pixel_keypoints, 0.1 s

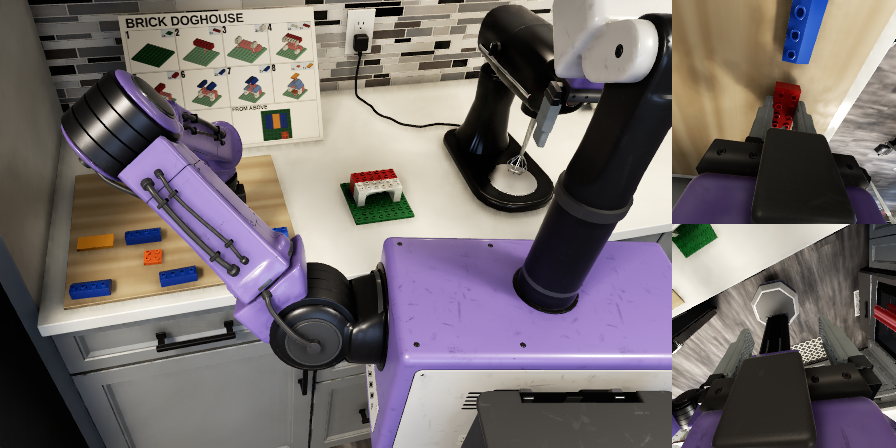R 360 -132 848, -7 72 69, 100 2 7, 94. L -212 26 1053, -6 72 69, 26 68 -68, 30. Base. Camera 795, 7 -72 -69

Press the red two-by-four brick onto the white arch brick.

R767261500 L387423481393503492390492472 B500500500
